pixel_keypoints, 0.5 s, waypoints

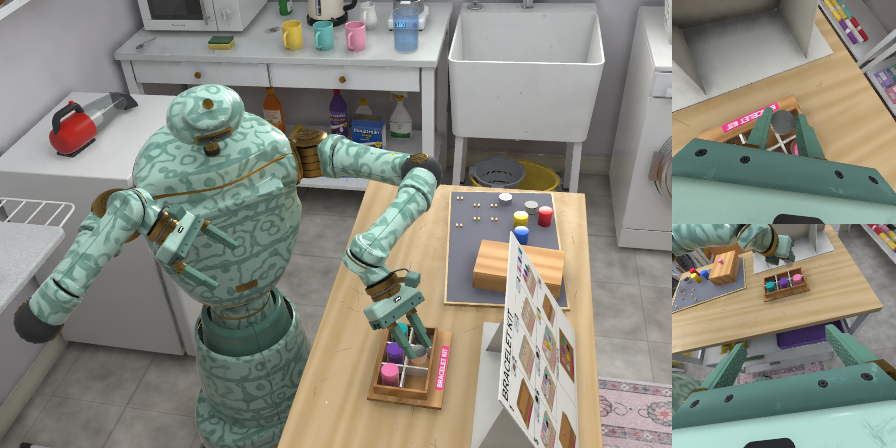R -233 81 1427, 82 53 22, -21 63 -74, 110. L 161 243 1388, 49 87 4, -76 45 -46, 32. Base. Camera 2013, -8 -79 -61

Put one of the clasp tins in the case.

R334512500396527500374591500 L547628501573711505580703495 B500500500
